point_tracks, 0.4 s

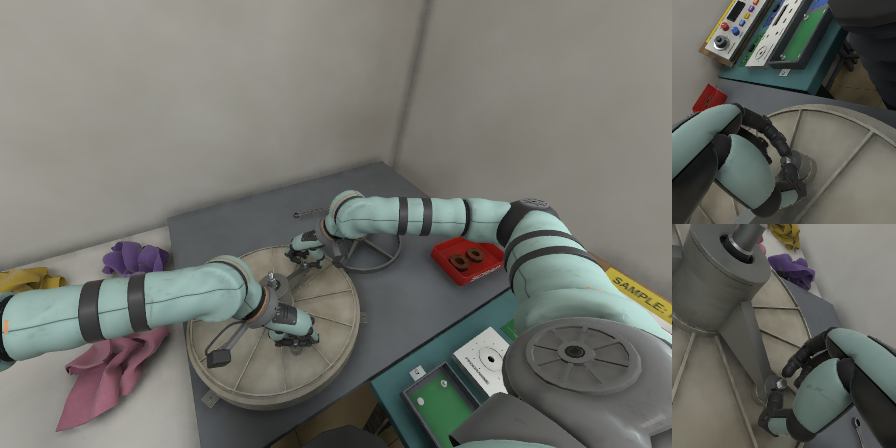R -72 97 617, -5 73 68, -96 -22 17, 11, tips 15 23 91, 15 56 91, 6 37 62. L -74 222 483, -6 73 68, -99 4 -13, 2, tips 15 -27 90, 17 -48 92, 6 -36 56. Base. Head -30 38. Camera 561, 4 -73 -68
0: (302.4, 227.6, 0.535)
1: (310.5, 265.6, 0.614)
2: (298.4, 262.4, 0.619)
3: (0.015, 0.023, 0.091)
4: (0.015, 0.056, 0.091)
5: (0.006, 0.037, 0.062)
10: (292.0, 309.4, 0.402)
11: (289.3, 342.9, 0.482)
12: (301.5, 341.8, 0.485)
13: (0.015, -0.027, 0.090)
14: (0.017, -0.048, 0.092)
15: (0.006, -0.036, 0.056)
base: (0.000, 0.000, 0.000)
head: (-0.517, 0.666)

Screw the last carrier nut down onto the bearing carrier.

0: (302.0, 227.4, 0.535)
1: (310.2, 265.4, 0.614)
2: (297.9, 262.2, 0.620)
4: (0.015, 0.056, 0.092)
10: (291.8, 308.9, 0.402)
11: (291.6, 338.2, 0.488)
12: (301.7, 345.7, 0.478)
13: (0.015, -0.026, 0.090)
14: (0.017, -0.050, 0.092)
15: (0.006, -0.036, 0.057)
head: (-0.519, 0.665)
